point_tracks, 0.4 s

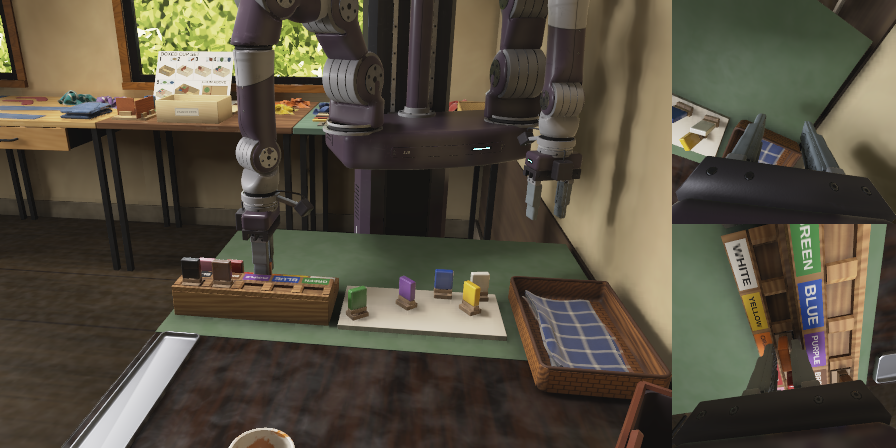R -140 83 1075, 0 94 35, -14 35 -93, 22. L 424 -25 1119, 0 93 36, 99 -6 15, 50. Base. Camera 525, 0 -93 -36
0: (260.1, 207.3, 1.032)
1: (265.7, 261.3, 1.094)
2: (260.0, 270.5, 1.055)
10: (553.3, 152.6, 1.076)
11: (561.1, 209.7, 1.125)
12: (528.8, 211.7, 1.114)
base: (0.000, 0.000, 0.000)

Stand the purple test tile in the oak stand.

0: (259.4, 204.8, 1.028)
1: (265.5, 258.7, 1.092)
2: (259.0, 268.9, 1.049)
10: (553.5, 152.5, 1.075)
11: (561.1, 209.7, 1.124)
12: (528.9, 211.7, 1.113)
